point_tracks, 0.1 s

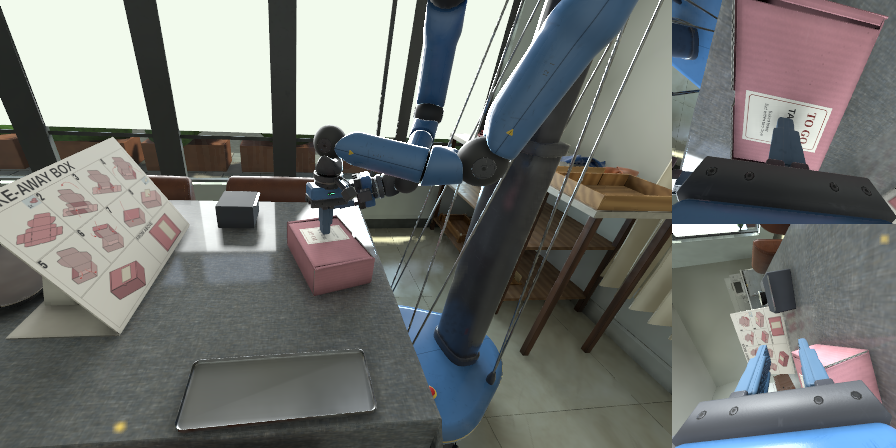R -13 -76 907, -97 22 7, 23 85 48, 40. L -29 10 801, -7 87 48, -91 14 -38, 0. Base. Camera 489, 7 -87 -48
0: (370.3, 187.6, 0.899)
1: (328.0, 187.9, 0.893)
2: (332.8, 206.0, 0.922)
10: (326.6, 183.9, 0.743)
11: (320.4, 227.6, 0.797)
12: (327.5, 226.5, 0.805)
base: (0.000, 0.000, 0.000)

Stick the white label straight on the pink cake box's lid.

0: (370.5, 187.6, 0.899)
1: (328.1, 187.9, 0.892)
2: (332.9, 206.0, 0.921)
10: (338.5, 182.8, 0.755)
11: (331.6, 225.9, 0.809)
12: (338.5, 224.8, 0.817)
